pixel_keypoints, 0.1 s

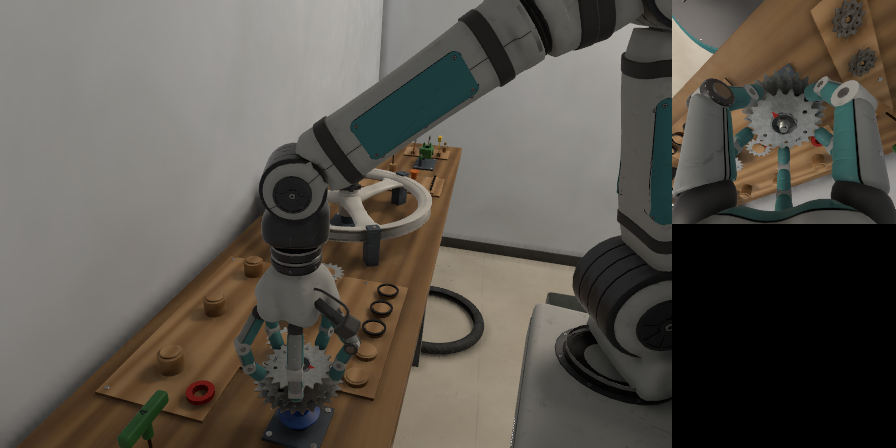R -49 179 642, -2 90 44, -96 -14 25, 85, tips 0 -50 147, 48 -15 147, 29 41 146, -30 41 147, -48 -15 147. Camera 553, 2 -90 -44

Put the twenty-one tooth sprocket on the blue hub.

R460588500495714503430693497t500502499i497502499m498497500r501497499l504500500
